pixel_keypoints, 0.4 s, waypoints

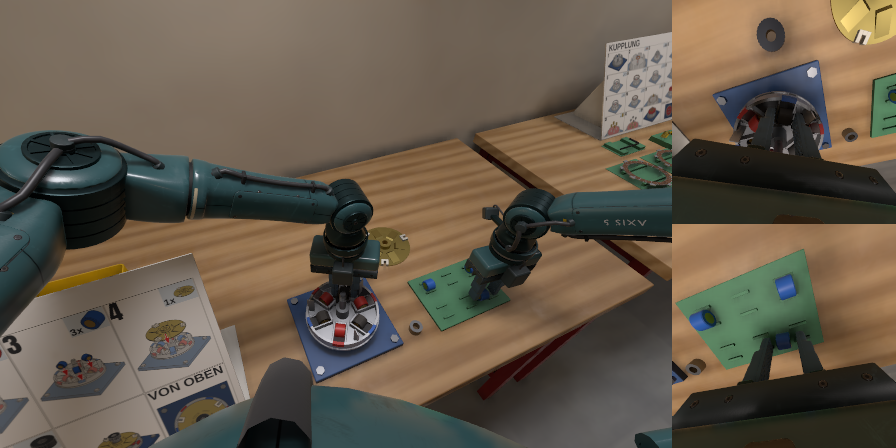R 295 132 622, 0 71 71, 96 -20 21, 34. L 16 122 590, 1 71 71, 99 9 -9, 26. Base. Head -8 45. Camera 565, 0 -70 -71

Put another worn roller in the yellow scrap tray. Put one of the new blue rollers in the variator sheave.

R670539499642599505651596494 L508533500512596502502594498 B500500500
